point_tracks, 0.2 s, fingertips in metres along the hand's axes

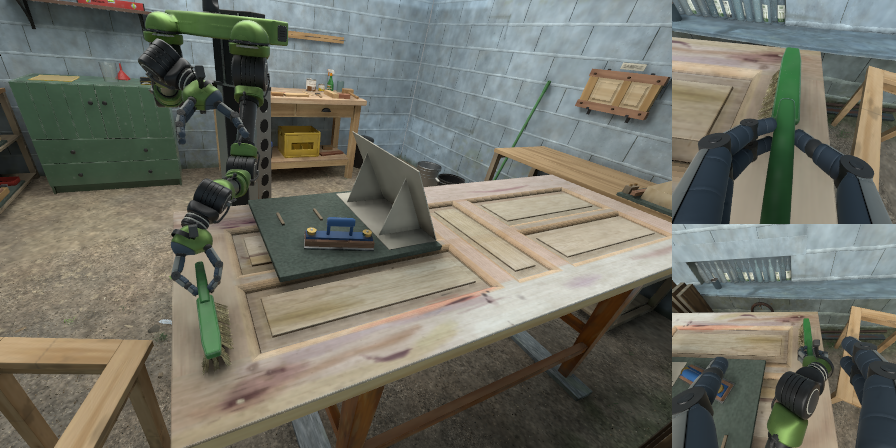R -285 -211 722, 36 88 -29, -85 19 -48, 124, tips 0 -71 146, 12 70 147, -12 70 146. L -305 146 708, 33 91 -26, -88 20 -42, 16, tips 0 16 144, 12 -16 146, -12 -16 146. Base. Camera 1373, 10 -86 -51
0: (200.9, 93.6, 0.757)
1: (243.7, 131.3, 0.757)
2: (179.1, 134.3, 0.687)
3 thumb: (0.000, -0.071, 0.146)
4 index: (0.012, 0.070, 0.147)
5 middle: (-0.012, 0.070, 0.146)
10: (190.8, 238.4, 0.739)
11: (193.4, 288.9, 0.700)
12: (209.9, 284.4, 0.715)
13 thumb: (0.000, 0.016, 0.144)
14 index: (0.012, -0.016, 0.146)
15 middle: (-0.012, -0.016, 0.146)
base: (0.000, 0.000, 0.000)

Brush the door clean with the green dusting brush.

0: (200.9, 93.5, 0.757)
1: (243.8, 131.3, 0.757)
2: (179.1, 134.3, 0.687)
4 index: (0.012, 0.070, 0.146)
10: (153.2, 243.5, 0.709)
11: (157.0, 295.7, 0.673)
12: (167.7, 293.0, 0.682)
13 thumb: (0.000, -0.009, 0.131)
14 index: (0.012, 0.002, 0.139)
15 middle: (-0.012, 0.009, 0.133)
